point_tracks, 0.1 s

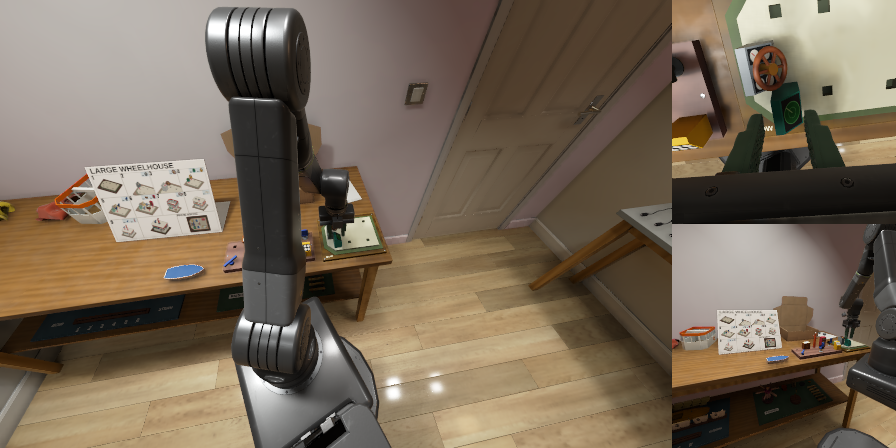R 2 32 795, 0 65 76, 99 -9 7, 35. Base. Camera 716, 0 -65 -76
0: (335.4, 208.4, 0.704)
1: (327.8, 232.6, 0.794)
2: (343.1, 231.2, 0.797)
base: (0.000, 0.000, 0.000)

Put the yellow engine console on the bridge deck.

0: (329.0, 205.5, 0.687)
1: (322.1, 229.2, 0.781)
2: (337.7, 231.1, 0.775)
